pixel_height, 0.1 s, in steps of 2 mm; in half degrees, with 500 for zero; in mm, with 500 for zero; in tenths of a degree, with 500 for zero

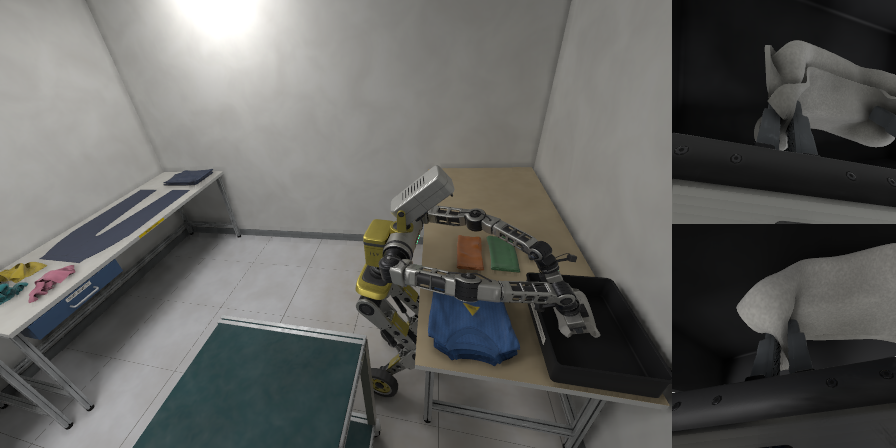R 734 1015 738, 48 88 0, 20 -11 97, 10. L 772 1010 885, 41 83 -38, -38 -23 -90, 9. Base. Camera 1913, -7 54 84, 99 13 0

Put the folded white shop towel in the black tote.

R576329443499500500494 L563296446500499500494 B500500500
